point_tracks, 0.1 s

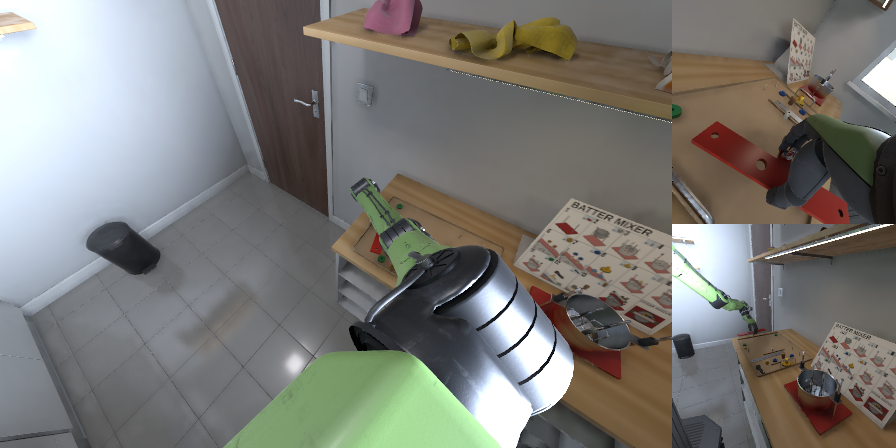R 201 21 895, 4 60 80, 93 27 -25, 54, tips 15 12 125, 24 81 126, 6 81 125, -10 43 55. Base. Head -41 53. Camera 818, 0 -61 -80
0: (390.0, 208.6, 0.800)
1: (376.3, 225.7, 0.905)
2: (394.5, 230.9, 0.886)
3: (0.015, 0.012, 0.125)
4: (0.024, 0.081, 0.126)
5: (0.006, 0.081, 0.125)
6: (-0.010, 0.043, 0.055)
base: (0.000, 0.000, 0.000)
head: (-0.713, 0.919)

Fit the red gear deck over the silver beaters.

0: (391.7, 209.2, 0.785)
1: (379.6, 227.5, 0.887)
2: (394.9, 229.9, 0.876)
3: (0.017, 0.041, 0.119)
4: (0.023, 0.065, 0.124)
5: (0.006, 0.066, 0.121)
6: (-0.010, 0.042, 0.056)
head: (-0.711, 0.919)
